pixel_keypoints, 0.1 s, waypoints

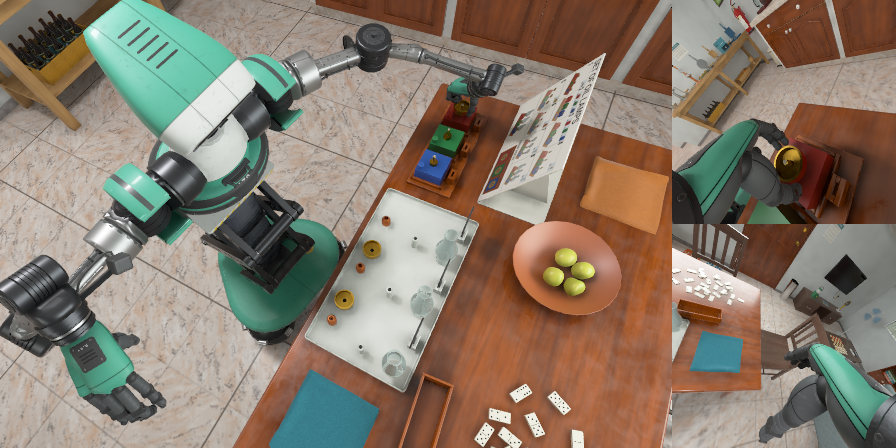R -309 238 657, 10 47 88, 53 72 -44, 96, tips 15 -12 123, 21 106 124, 4 106 125, -13 107 122, -28 104 102. L 400 -376 1288, 10 46 88, 42 78 -45, 59, tips 15 -10 124, 24 -84 125, 7 -84 125, -10 -40 66, -21 -39 60. Base. Camera 1092, -10 -47 -88

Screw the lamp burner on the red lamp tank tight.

R264698501t500500500i500500500r500500500 L631278499630333501618311498t500495500i500505500m500505500r500500500l500500499 B500500500
